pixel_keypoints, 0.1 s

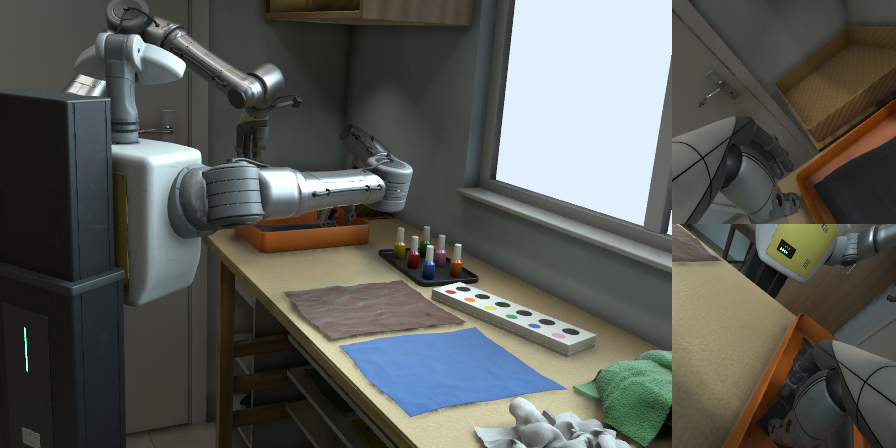R -4 29 1861, -6 97 25, -89 6 -44, 17, tips 15 28 134, 16 74 136, 7 47 81, -10 44 71. L -203 -149 1814, -2 98 19, 42 18 -89, 26, tips 15 -30 134, 25 -71 135, 7 -72 135, -11 -72 132. Base. Camera 517, 5 -97 -25

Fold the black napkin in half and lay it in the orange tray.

R500449500502516499492517501t500499500i500500500m501500499r500500500 L420339500422412498416409502t500500500i500500500m500500500r500500500 B500500500
